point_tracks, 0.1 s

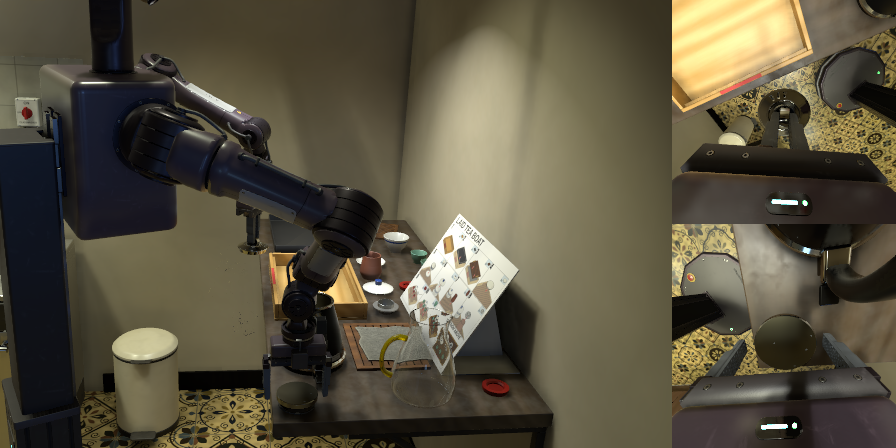R -83 349 1360, -5 95 31, 98 -1 17, 110. L -223 36 1749, -6 95 31, -34 27 -90, 13. Base. Camera 1640, 6 -95 -31
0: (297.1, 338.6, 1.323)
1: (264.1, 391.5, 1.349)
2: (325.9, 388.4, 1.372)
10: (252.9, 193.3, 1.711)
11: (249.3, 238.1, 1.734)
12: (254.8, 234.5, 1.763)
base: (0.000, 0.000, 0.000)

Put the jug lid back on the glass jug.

0: (297.1, 338.8, 1.323)
1: (273.8, 391.2, 1.353)
2: (316.5, 389.0, 1.369)
10: (253.0, 193.3, 1.712)
11: (250.4, 237.4, 1.740)
12: (253.8, 235.2, 1.758)
